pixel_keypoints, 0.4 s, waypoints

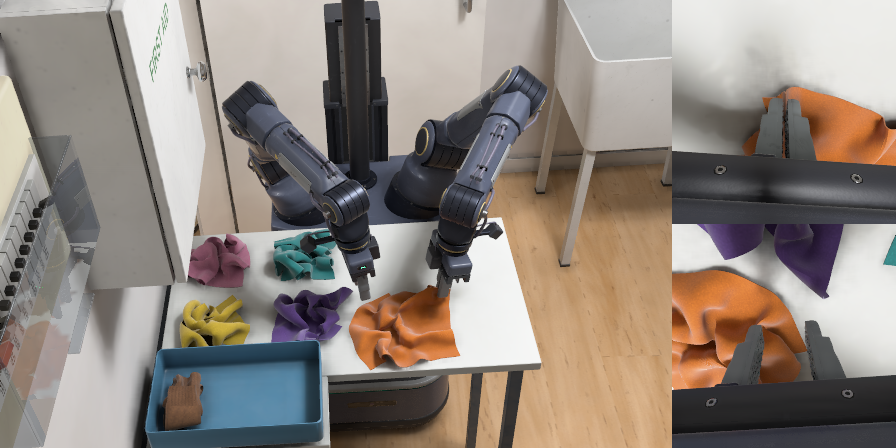R 52 126 1707, 15 74 66, -24 -62 75, 35. L 216 133 1723, -8 75 66, 23 66 -72, 2. Base. Camera 2169, -5 -75 -66

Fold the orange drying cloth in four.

R528528502536607501528576504 L635524503618592503617583501 B500500500
